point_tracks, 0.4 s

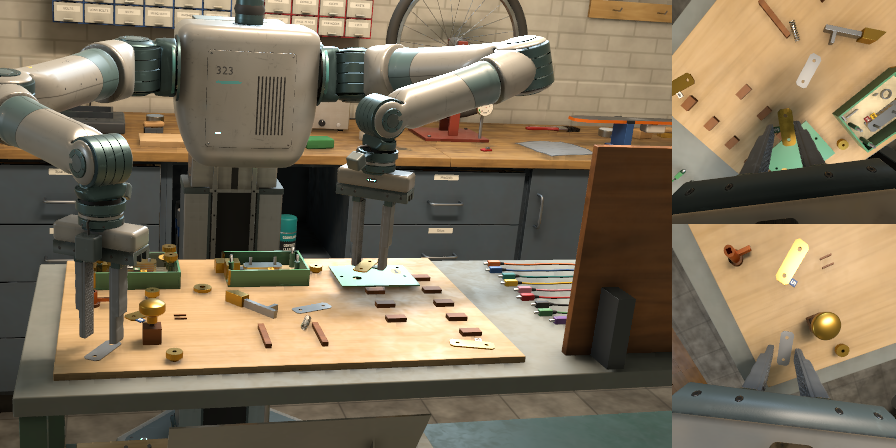R -346 158 1343, -7 96 28, 96 15 -25, 38. L 60 65 1622, -7 96 27, -94 -16 31, 37. Base. Camera 1481, 7 -96 -28
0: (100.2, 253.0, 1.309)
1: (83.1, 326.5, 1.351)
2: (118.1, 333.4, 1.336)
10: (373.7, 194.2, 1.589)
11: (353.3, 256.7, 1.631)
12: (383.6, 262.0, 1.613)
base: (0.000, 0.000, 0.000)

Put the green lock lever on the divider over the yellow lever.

0: (100.4, 253.0, 1.309)
1: (83.2, 326.5, 1.350)
2: (118.1, 333.4, 1.336)
10: (306.5, 181.0, 1.642)
11: (296.1, 240.5, 1.694)
12: (308.9, 248.0, 1.656)
